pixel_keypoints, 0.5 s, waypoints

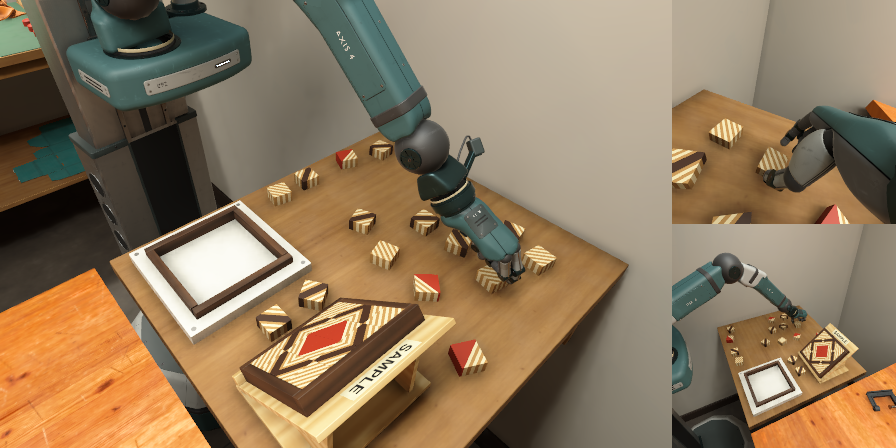R 255 66 724, 31 56 76, 51 58 -64, 28, tips 15 17 124, 15 76 125, 6 43 74. Base. Camera 575, 0 -75 -67

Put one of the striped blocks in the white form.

R652508519647558513665583520t500505500i500494500m500500500 B500500500
